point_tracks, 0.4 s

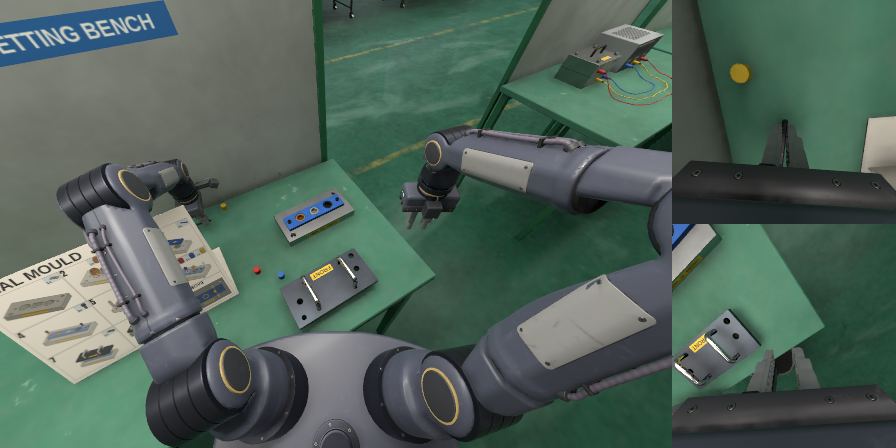R 199 -1 614, -1 58 81, 100 0 1, 24. L -459 -12 872, 0 58 82, 39 75 -53, 5. Base. Head 0 54. Camera 731, 0 -58 -81
0: (431.0, 188.7, 0.517)
1: (406.4, 222.5, 0.614)
2: (424.3, 222.5, 0.614)
10: (187.7, 196.8, 0.774)
11: (204.7, 222.2, 0.866)
12: (203.9, 216.8, 0.879)
base: (0.000, 0.000, 0.000)
head: (-0.002, 0.950)

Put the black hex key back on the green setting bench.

0: (431.0, 188.7, 0.517)
1: (406.3, 222.4, 0.614)
2: (424.4, 222.5, 0.614)
10: (188.8, 197.9, 0.780)
11: (205.5, 222.5, 0.873)
12: (204.9, 218.2, 0.884)
head: (-0.004, 0.947)
